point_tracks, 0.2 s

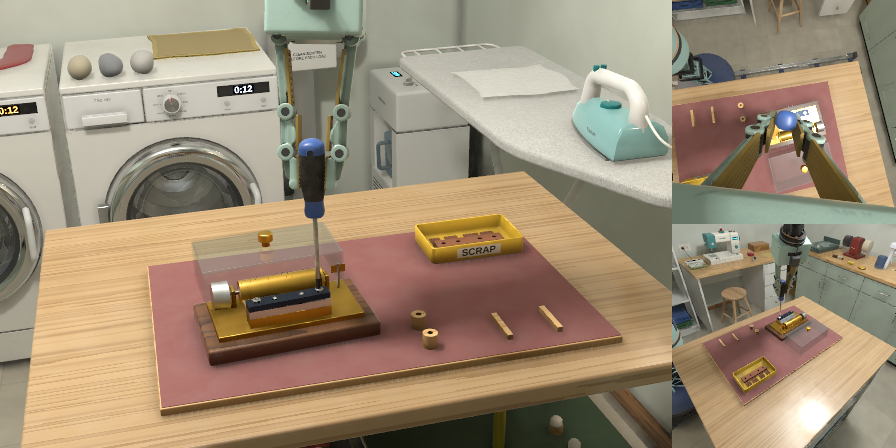R -28 -68 1153, -2 99 10, -100 -3 8, 30. Camera 652, -3 -91 -41
0: (314.4, 72.1, 1.141)
1: (332.5, 169.3, 1.151)
2: (292.6, 168.2, 1.155)

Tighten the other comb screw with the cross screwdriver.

0: (317.0, 74.9, 1.142)
1: (321.4, 171.7, 1.154)
2: (305.7, 171.0, 1.156)
